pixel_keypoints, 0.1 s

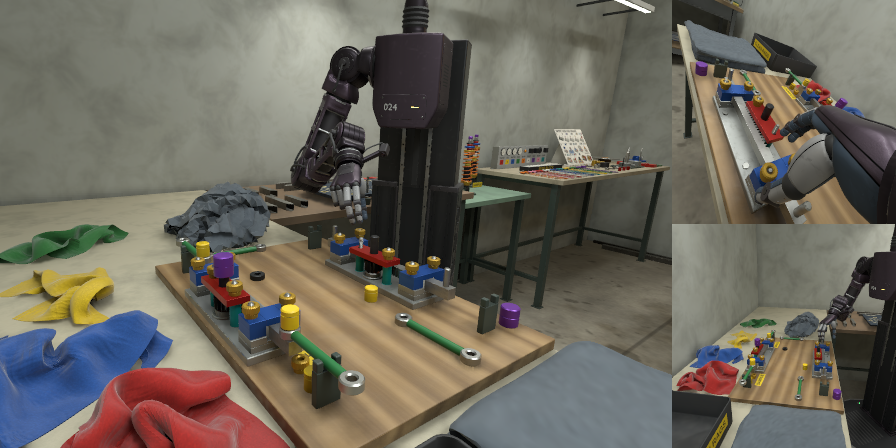R 50 -15 864, 20 98 5, -26 10 -96, 66, tips 13 1 105, 20 79 106, 5 80 105, -8 34 55, -18 33 50. Base. Camera 319, 3 -97 -25

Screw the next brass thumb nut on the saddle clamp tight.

R510399482521482490525488506t500510500i500490500m500488500r500500500l501500499 B500500500
